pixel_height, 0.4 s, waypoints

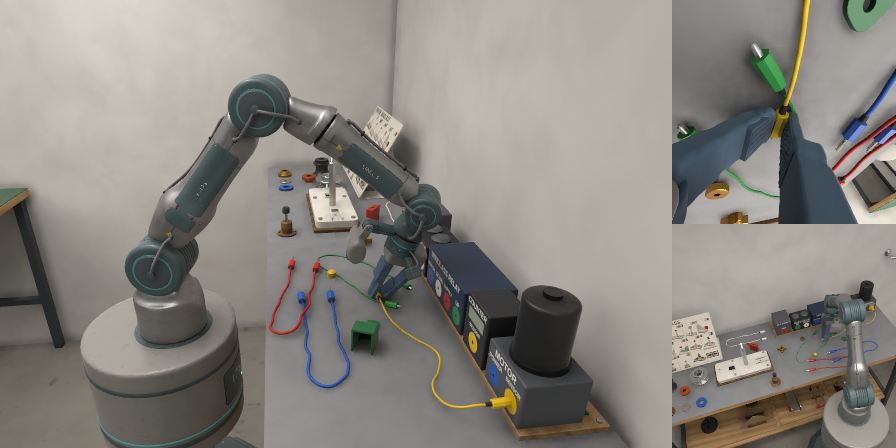R 92 570 926, -34 92 19, -94 -32 -15, 12. Base. Camera 586, 0 40 92, 100 0 0

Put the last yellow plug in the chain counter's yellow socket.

R374287016501500500497 B500500500
